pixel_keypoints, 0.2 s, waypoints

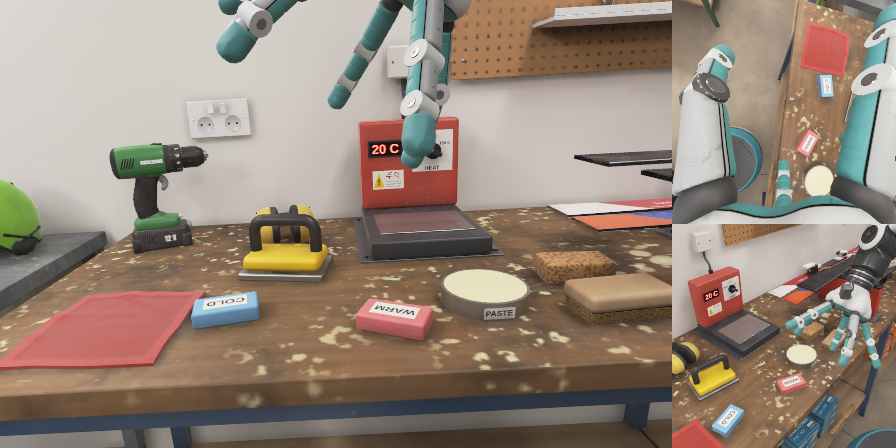R -7 -101 331, -55 78 29, 58 11 81, 158, tips 0 -90 147, 113 -37 129, 53 73 147, -53 73 147, -113 -37 129. Camera 288, -6 -96 -28

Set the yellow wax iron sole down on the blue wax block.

R580112518404234519544355514t500504500i500500500m498497500r502497500l500500500
